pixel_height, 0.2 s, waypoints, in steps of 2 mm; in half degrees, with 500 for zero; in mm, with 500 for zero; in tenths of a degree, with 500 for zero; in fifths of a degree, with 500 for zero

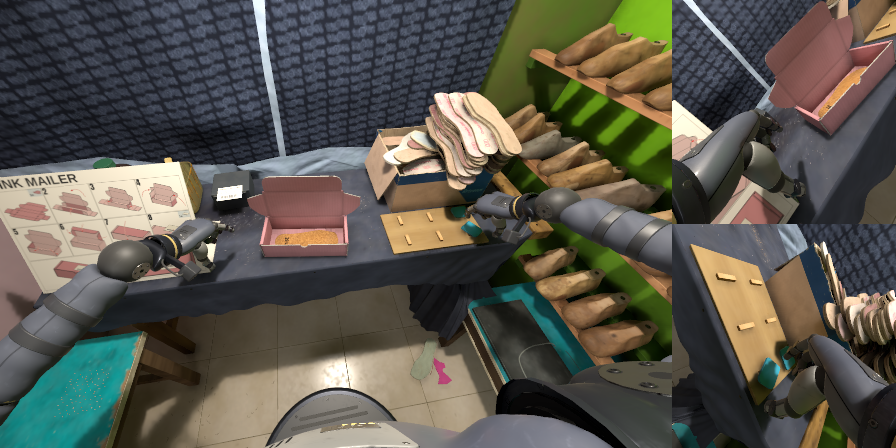R 420 556 467, 24 95 18, -61 0 80, 49, tips 15 3 124, 15 90 126, 7 44 75, -10 40 66, -22 39 60. L -294 530 368, 9 96 25, -31 27 -91, 61, tips 15 5 124, 15 -99 126, 6 -44 75, -10 -40 66, -21 -39 59. Base. Head -10 50. Camera 1377, 0 77 64, 100 0 0

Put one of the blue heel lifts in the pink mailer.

R480223408500500500499t500500500i500500500m500500499r500500499l500500500 L220246423500500500499t500500500i500500500m500500500r500499499l501499500 E499500
